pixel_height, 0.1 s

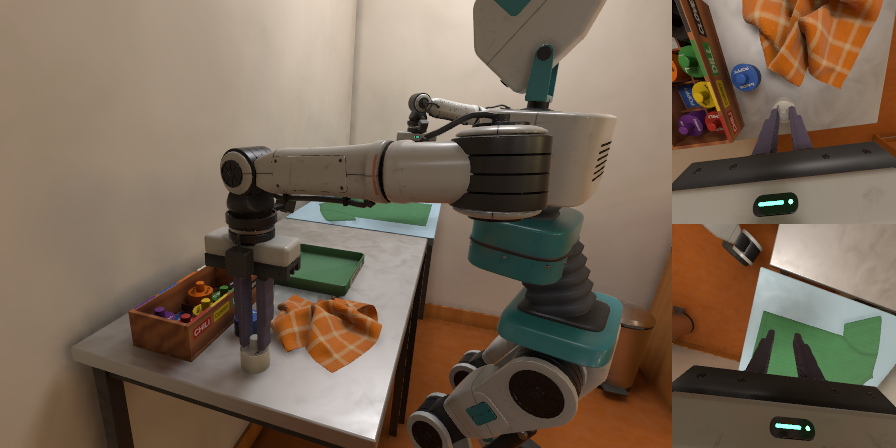R 275 238 1255, 0 100 0, -99 0 15, 35. L -110 345 480, 0 100 0, 95 0 -31, 19. Base. Camera 396, 1 31 95, 100 -4 0

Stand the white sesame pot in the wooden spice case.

L254336051500500500481 B500500500
